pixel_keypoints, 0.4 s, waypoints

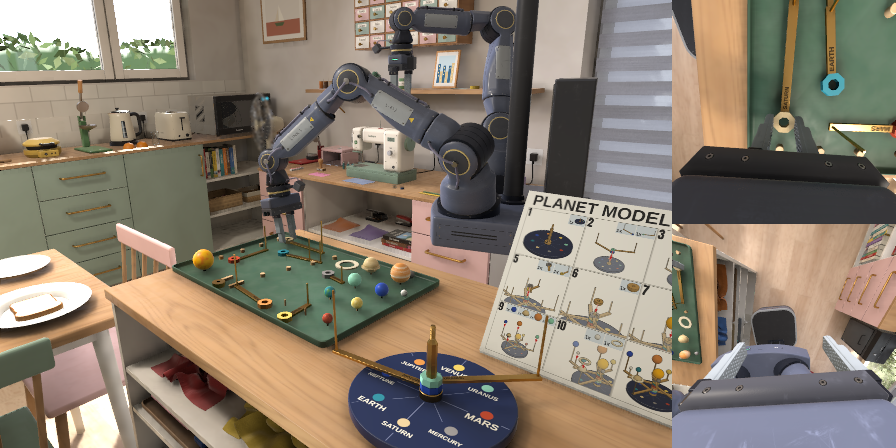R 209 -414 1584, 3 96 29, 46 -27 85, 110. L -141 38 1435, 16 97 15, -72 22 -66, 29. Base. Camera 1317, -3 -96 -29

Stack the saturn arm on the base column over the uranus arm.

R564247500556308500570305500 L446419466451483473456481460 B500500500
